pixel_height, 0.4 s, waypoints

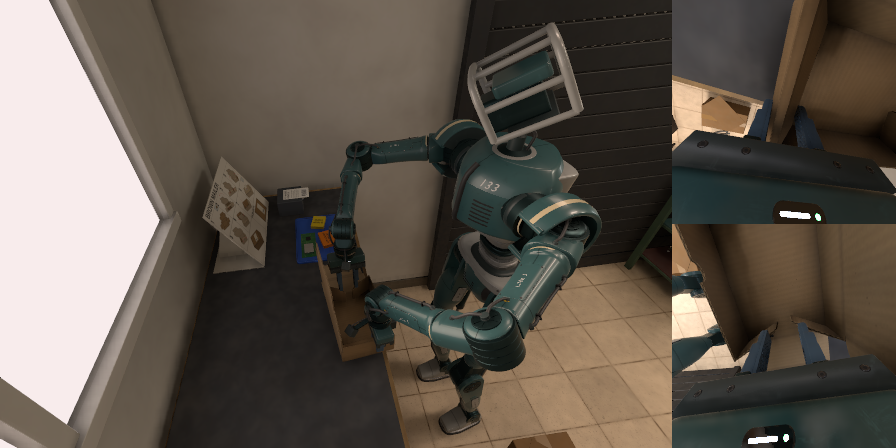R -16 860 732, 2 98 -18, -97 -2 -24, 39. L 61 896 547, -2 100 8, -24 -8 97, 32. Base. Camera 944, -4 64 77, 100 6 0

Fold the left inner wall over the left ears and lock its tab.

R347285075501500500501 L377343039490500498468 B500500500
